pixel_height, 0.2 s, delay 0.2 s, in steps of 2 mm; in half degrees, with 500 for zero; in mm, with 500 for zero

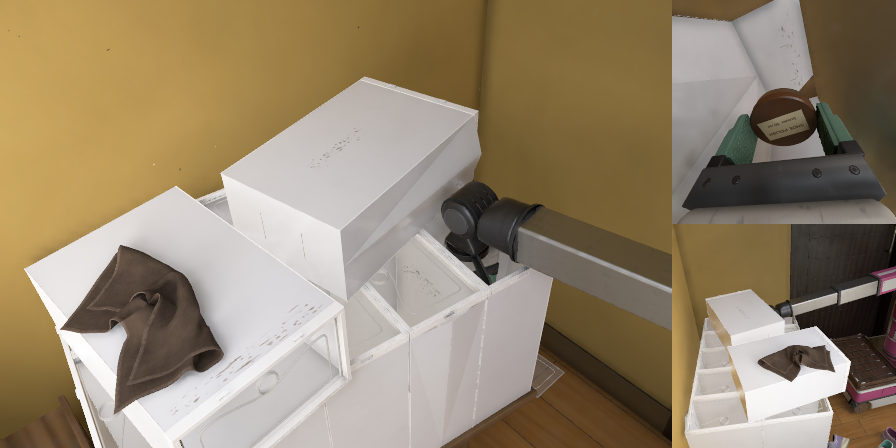R 159 810 755, -1 100 0, -93 -1 -38, 73. Camera 1461, -5 64 76, 100 8 0

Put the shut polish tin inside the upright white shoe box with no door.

R463290326500500500515
